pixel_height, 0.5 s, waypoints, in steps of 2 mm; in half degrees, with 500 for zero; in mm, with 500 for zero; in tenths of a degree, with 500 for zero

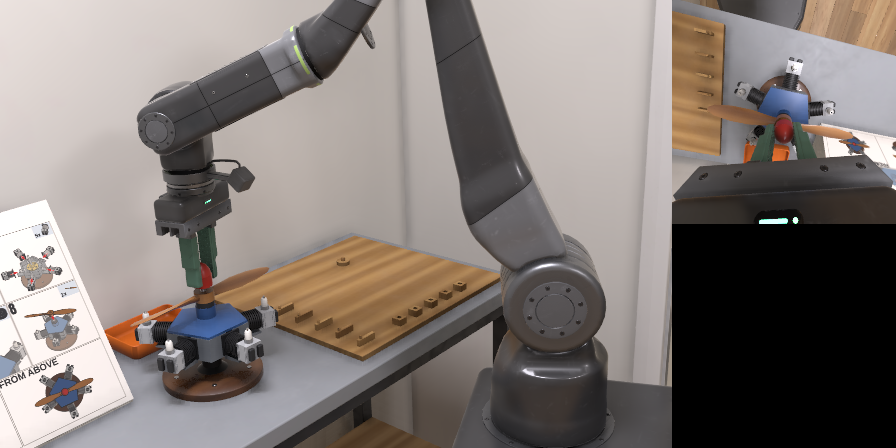R -211 445 1093, 0 100 0, -44 0 -90, 26. Base. Camera 1424, -2 33 94, 100 6 0

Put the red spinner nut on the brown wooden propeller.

R201275488500537500474 B500500500
